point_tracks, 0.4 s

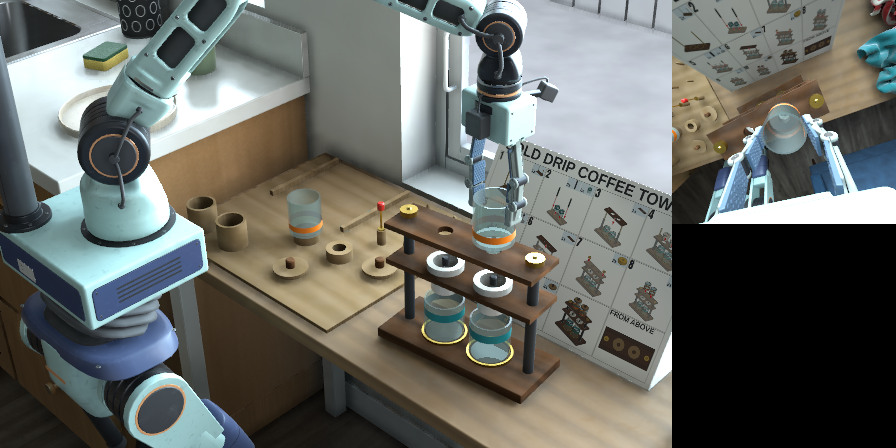R 240 -33 1613, 5 85 53, 61 40 -69, 64. Base. Camera 1881, -4 -85 -53
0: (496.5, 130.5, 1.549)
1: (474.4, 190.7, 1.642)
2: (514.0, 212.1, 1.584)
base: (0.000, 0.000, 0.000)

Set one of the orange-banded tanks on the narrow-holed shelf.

0: (496.3, 132.0, 1.550)
1: (476.5, 193.4, 1.640)
2: (511.1, 212.1, 1.589)
